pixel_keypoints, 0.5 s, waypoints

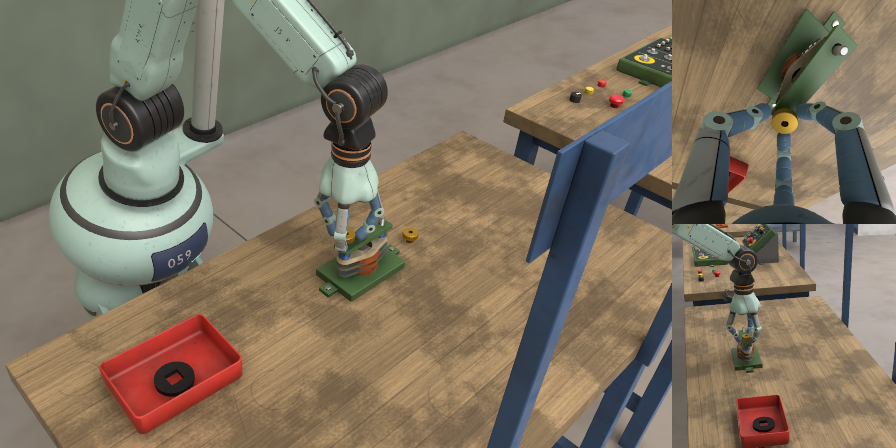R 16 18 1091, -4 79 61, 75 43 -50, 34, tips 0 -25 147, 21 12 146, -22 12 146. Base. Camera 791, 5 -79 -61

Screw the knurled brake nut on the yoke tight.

R512424499492520479525510521t500500500i501501500m501500500 B500500500
